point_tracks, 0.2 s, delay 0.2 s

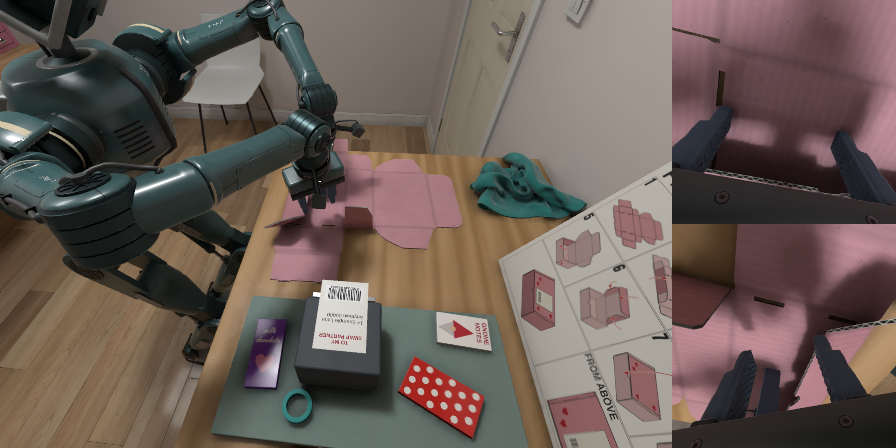R -39 -47 697, 4 47 88, -92 37 -16, 53. L -30 -113 811, 2 67 74, -6 74 -67, 90. Base. Camera 539, -2 -67 -74
0: (311.6, 167.0, 0.592)
1: (332.3, 195.6, 0.703)
2: (301.7, 207.4, 0.692)
10: (320.6, 137.7, 0.723)
11: (321.3, 193.2, 0.775)
12: (325.1, 165.3, 0.848)
base: (0.000, 0.000, 0.000)

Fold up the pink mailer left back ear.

0: (311.3, 161.4, 0.605)
1: (328.4, 189.6, 0.720)
2: (303.5, 211.4, 0.688)
10: (327.4, 122.8, 0.721)
11: (327.0, 179.5, 0.773)
12: (331.1, 152.7, 0.847)
